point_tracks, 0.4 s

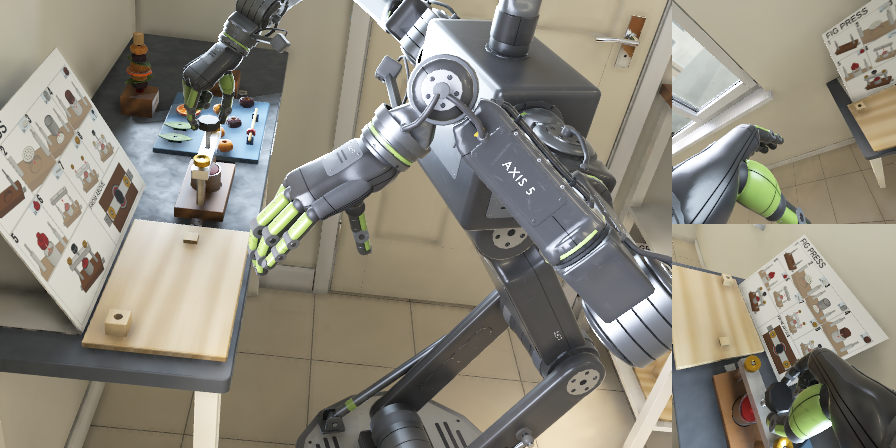R -233 -189 1385, -12 81 57, -79 27 -55, 24, tips 15 20 125, 15 74 126, 6 43 74, -10 40 66, -21 39 59. L -25 26 817, -13 82 56, 96 -5 28, 96, tips 15 12 123, 21 -106 124, 4 -106 125, -13 -107 122, -28 -104 102. Base. Camera 806, 13 -82 -56
0: (208.8, 57.6, 1.317)
1: (217.8, 116.9, 1.397)
2: (196.6, 121.7, 1.373)
3: (0.015, 0.020, 0.125)
4: (0.015, 0.074, 0.126)
5: (0.006, 0.043, 0.074)
6: (-0.010, 0.040, 0.066)
7: (-0.021, 0.039, 0.059)
10: (325.0, 150.3, 0.750)
11: (362.5, 244.4, 0.834)
12: (258.5, 250.3, 0.801)
13: (0.015, 0.012, 0.123)
14: (0.021, -0.106, 0.124)
15: (0.004, -0.106, 0.125)
16: (-0.013, -0.107, 0.122)
17: (-0.028, -0.104, 0.102)
base: (0.000, 0.000, 0.000)

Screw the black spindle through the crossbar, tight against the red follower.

0: (209.7, 57.7, 1.318)
1: (215.4, 120.1, 1.387)
2: (200.7, 118.4, 1.385)
3: (0.016, 0.033, 0.122)
4: (0.016, 0.058, 0.122)
5: (0.006, 0.043, 0.071)
6: (-0.010, 0.040, 0.063)
7: (-0.021, 0.039, 0.057)
10: (325.4, 150.0, 0.750)
11: (362.8, 244.1, 0.834)
12: (258.8, 249.9, 0.801)
